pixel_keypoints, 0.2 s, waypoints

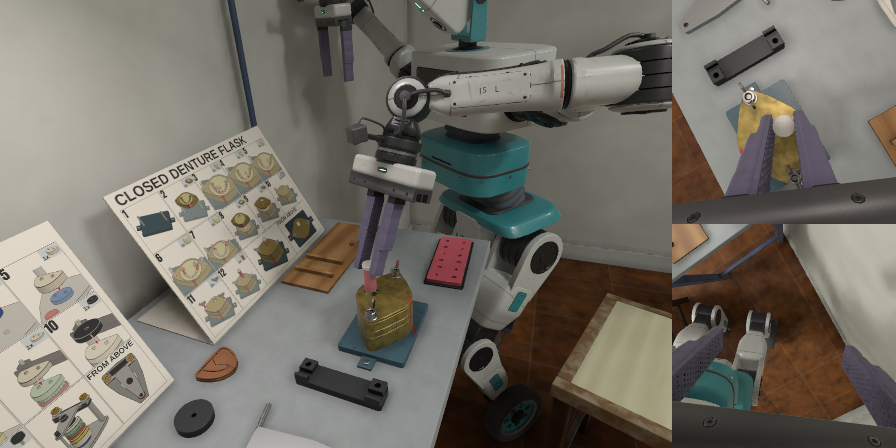R 4 -405 1122, 9 88 46, -41 -39 83, 128. L 54 65 666, -21 96 19, -67 -29 69, 21. Base. Camera 497, -9 -88 -46

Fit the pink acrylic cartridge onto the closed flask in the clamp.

R496202500 L551457507529562497538569519 B500500500
